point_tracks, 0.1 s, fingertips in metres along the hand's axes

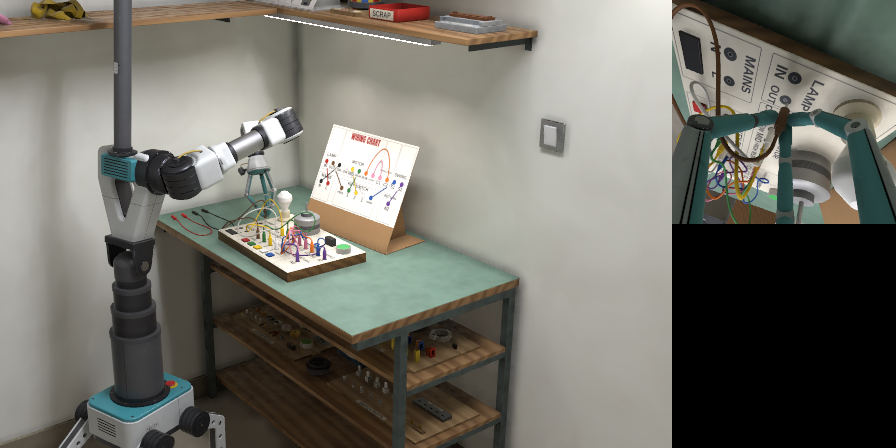R -242 -38 3153, 18 98 -10, 91 -13 39, 5, tips 0 -13 199, 6 6 199, -3 3 198. Base. Camera 1935, 0 -94 -34
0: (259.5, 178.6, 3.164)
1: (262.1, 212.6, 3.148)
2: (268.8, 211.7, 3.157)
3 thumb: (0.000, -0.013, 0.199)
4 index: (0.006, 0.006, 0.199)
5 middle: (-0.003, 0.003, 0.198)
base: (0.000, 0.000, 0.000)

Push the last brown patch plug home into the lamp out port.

0: (259.8, 182.3, 3.161)
1: (263.0, 216.3, 3.145)
2: (268.5, 215.5, 3.153)
3 thumb: (0.000, -0.002, 0.195)
4 index: (-0.005, -0.004, 0.193)
5 middle: (0.009, -0.004, 0.192)
